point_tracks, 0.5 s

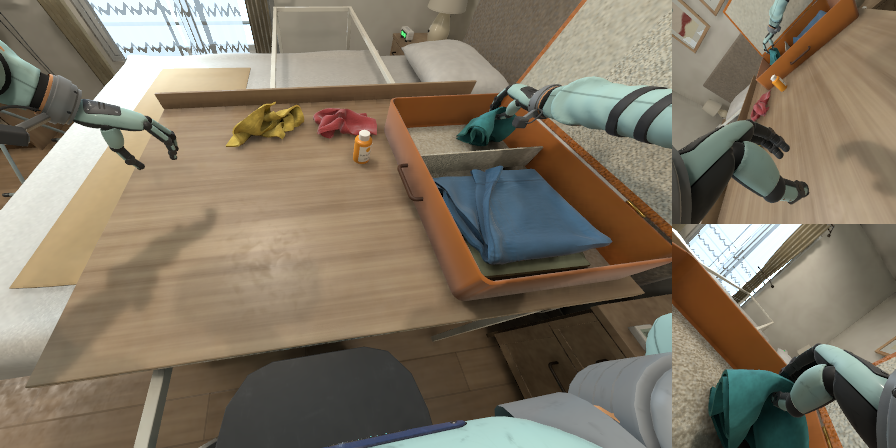R 430 -298 605, -4 13 99, -12 -99 12, 7, tips 10 31 103, 17 50 105, 4 52 105. L -344 -125 426, -3 55 84, -83 45 -32, 44, tips 13 -11 105, 18 -68 105, 4 -68 105. Base. Head -9 46. Camera 431, 3 -55 -83
0: (535.3, 78.6, 0.486)
1: (495.2, 117.3, 0.603)
2: (493.2, 108.1, 0.606)
3: (0.010, 0.031, 0.103)
4: (0.017, 0.050, 0.105)
5: (0.004, 0.052, 0.105)
10: (100.7, 92.1, 0.326)
11: (135.5, 163.6, 0.416)
12: (172.1, 151.7, 0.436)
13: (0.013, -0.011, 0.105)
14: (0.018, -0.068, 0.105)
15: (0.004, -0.068, 0.105)
base: (0.000, 0.000, 0.000)
head: (-0.149, 0.798)

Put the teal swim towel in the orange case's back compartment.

0: (536.0, 81.7, 0.486)
1: (495.6, 119.2, 0.603)
2: (493.9, 112.4, 0.606)
3: (0.014, 0.041, 0.100)
4: (0.017, 0.042, 0.102)
5: (0.003, 0.048, 0.104)
10: (100.7, 92.2, 0.326)
11: (135.5, 163.6, 0.416)
12: (172.1, 151.7, 0.436)
14: (0.018, -0.067, 0.105)
15: (0.004, -0.067, 0.105)
